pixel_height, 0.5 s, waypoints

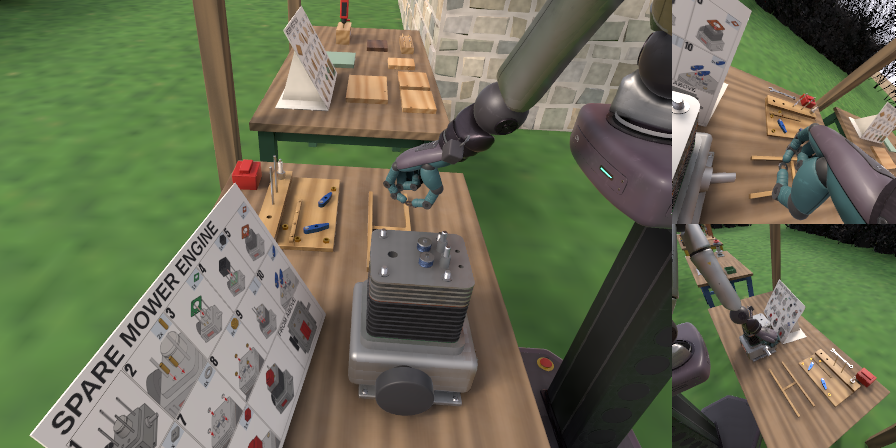R 144 446 674, 0 100 0, -83 0 55, 3, tips 18 33 106, 18 59 108, 7 45 63, -10 42 56, -22 41 51. Base. Camera 628, 1 59 81, 100 -3 0

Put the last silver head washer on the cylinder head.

R438224233500497500497t500505497i501494497m500500501r500500500l501499501 B500500500
